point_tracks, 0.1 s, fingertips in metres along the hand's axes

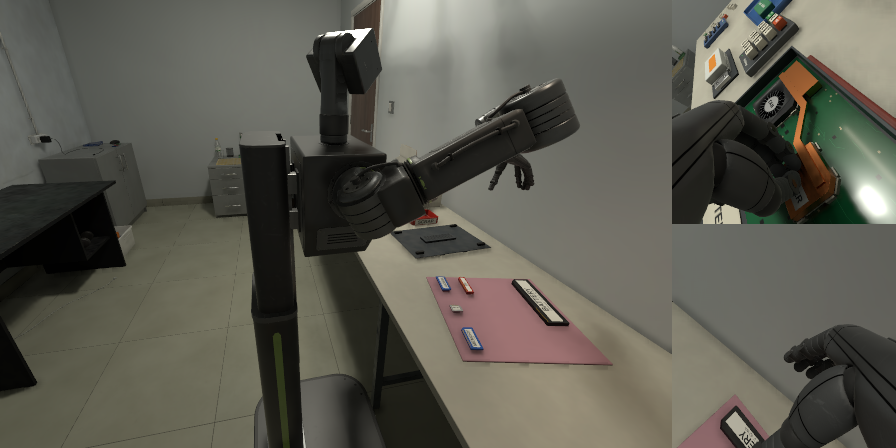R 491 -109 879, -1 91 41, 97 -8 21, 81, tips 13 -10 103, 18 89 104, 3 90 105, -11 90 102, -24 88 86. L 190 -102 1546, -1 91 41, 20 41 -89, 0, tips 14 -37 101, 19 -49 104, 5 -46 103, -8 -34 54, -18 -33 49. Base. Camera 572, 1 -91 -41
0: (516.1, 142.7, 0.830)
1: (490.3, 186.2, 0.868)
2: (520.3, 184.3, 0.889)
3 thumb: (0.013, -0.010, 0.103)
4 index: (0.018, 0.089, 0.104)
5 middle: (0.003, 0.090, 0.105)
6 ring: (-0.011, 0.090, 0.102)
7 little: (-0.024, 0.088, 0.086)
10: (373.9, 179.8, 1.497)
11: (373.1, 203.5, 1.537)
12: (371.9, 202.1, 1.555)
13 thumb: (0.014, -0.037, 0.101)
14 index: (0.019, -0.049, 0.104)
15 middle: (0.005, -0.046, 0.103)
16 ring: (-0.008, -0.034, 0.054)
17 little: (-0.018, -0.033, 0.049)
base: (0.000, 0.000, 0.000)

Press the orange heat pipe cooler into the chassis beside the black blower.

0: (516.0, 142.8, 0.832)
1: (490.3, 186.2, 0.870)
2: (520.2, 184.3, 0.891)
10: (373.9, 183.0, 1.503)
11: (372.9, 206.5, 1.543)
12: (371.7, 205.1, 1.561)
13 thumb: (0.013, -0.027, 0.105)
14 index: (0.020, -0.052, 0.106)
15 middle: (0.005, -0.051, 0.106)
16 ring: (-0.008, -0.034, 0.055)
17 little: (-0.018, -0.033, 0.051)
